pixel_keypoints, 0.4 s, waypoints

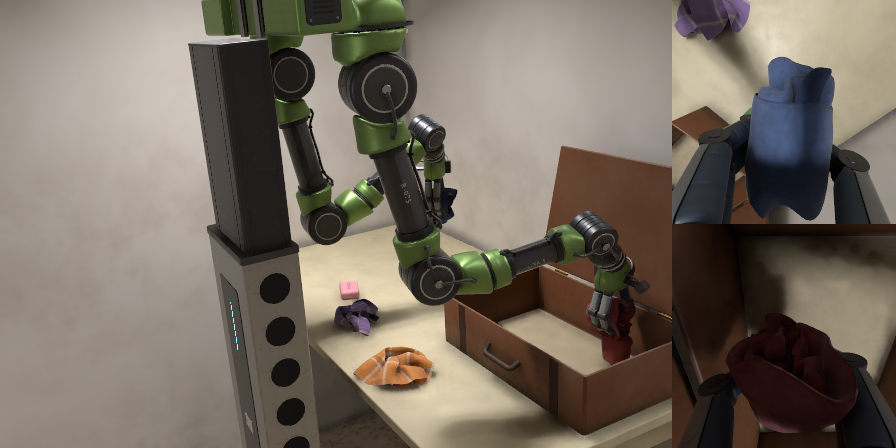R 594 217 1440, 9 95 31, -86 23 -46, 14, tips 0 -16 144, 12 15 146, -12 16 146. L 276 -43 1827, 9 94 31, 38 -33 87, 16, tips 0 16 145, 12 -17 146, -12 -16 146. Base. Camera 815, -9 -95 -31

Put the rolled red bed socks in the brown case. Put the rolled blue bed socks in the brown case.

R770594502771667500764672504t500504499i500497499m500497499 L597411500600473497599477503t500495498i500504498m500505499 B500500500
